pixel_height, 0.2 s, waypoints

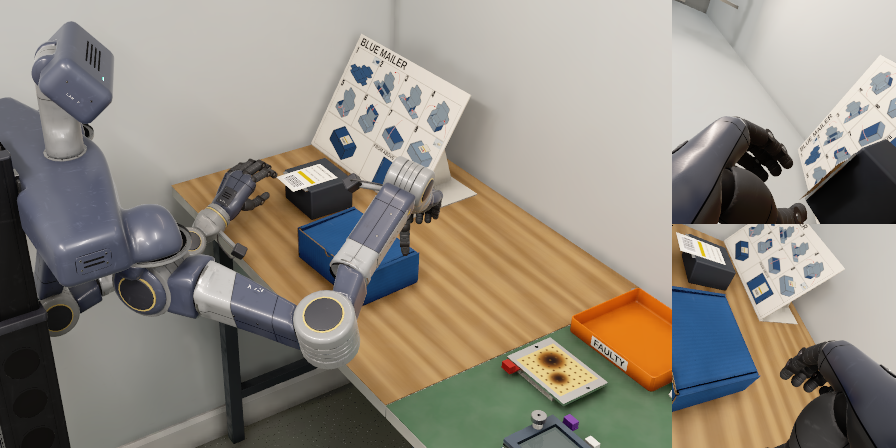R 132 1024 1597, 3 99 14, 22 -14 97, 73, tips 15 3 125, 21 90 126, 4 91 125, -13 91 122, -27 89 109. L -153 1135 1962, 55 29 78, -26 95 -16, 36, tips 15 -21 124, 21 -72 125, 4 -73 125, -12 -73 121, -27 -75 110. Base. Camera 1221, 0 53 85, 100 0 0

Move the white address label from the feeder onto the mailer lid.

R408231197500500500501t500501500i500500500m500501500r500500500l499503499 L266184087500500500501t500500500i500500500m500500500l500500500 B500500500
